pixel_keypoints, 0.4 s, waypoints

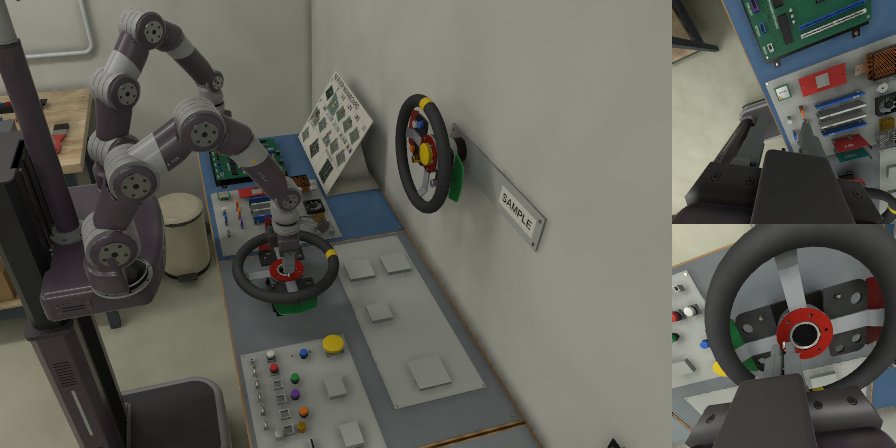R -120 107 1426, -2 79 61, -18 -61 77, 7. L -367 -239 1753, -1 79 61, 97 16 -18, 46. Base. Camera 1951, 2 -79 -61

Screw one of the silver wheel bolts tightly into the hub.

R450509502453567504451560500 L378332500392387500373382500 B500500500
